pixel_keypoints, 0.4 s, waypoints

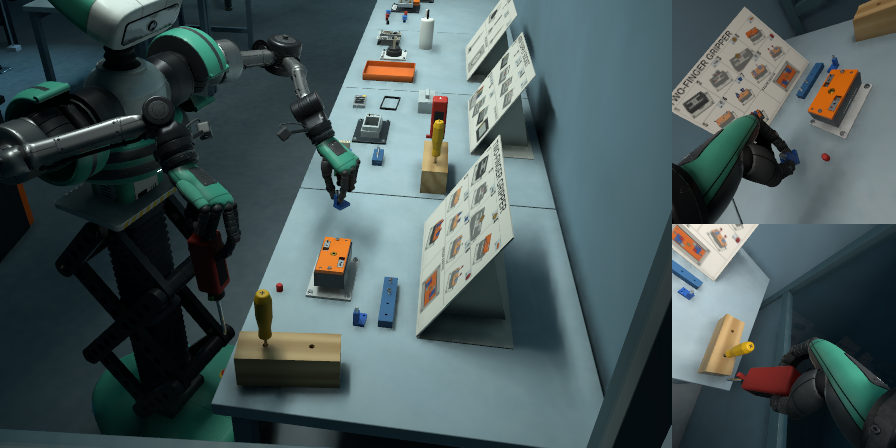R -205 39 1005, -14 95 29, 90 24 -35, 37, tips 13 18 124, 22 70 125, 7 71 126, -10 43 56, -21 37 54. L 5 -66 1481, 0 84 55, -78 -34 53, 1, tips 15 -33 124, 17 -55 126, 7 -44 68, -10 -40 61, -20 -38 55. Base. Camera 883, 0 -83 -55

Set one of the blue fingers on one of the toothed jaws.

R379426500363529497384538503t501517497i500493499m499490497r500500500l502501500 L499392460498460461502465462t501489497i501511496m500500500r500500500l501500500 B500500501
